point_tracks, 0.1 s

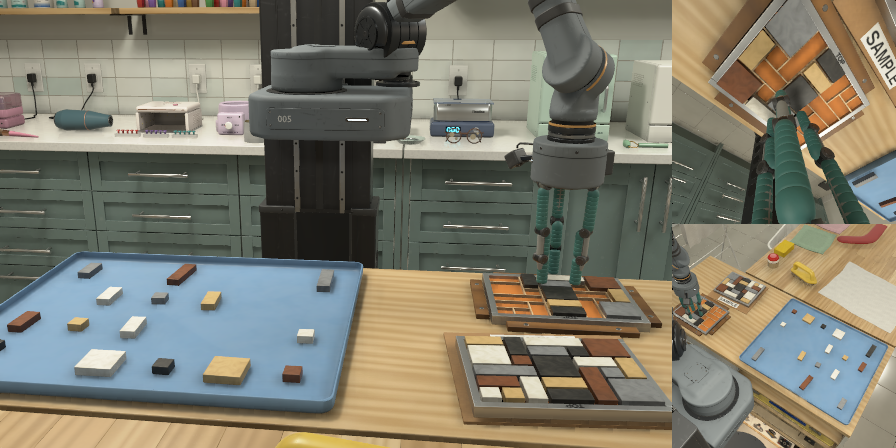R 332 71 992, 0 96 30, -12 29 -95, 39. Base. Camera 406, 0 -95 -30
0: (564.1, 192.5, 0.957)
1: (552.5, 263.2, 1.020)
2: (560.1, 277.4, 0.964)
base: (0.000, 0.000, 0.000)

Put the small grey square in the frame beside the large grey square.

0: (551.2, 177.9, 0.949)
1: (540.5, 250.0, 1.012)
2: (547.1, 263.5, 0.957)
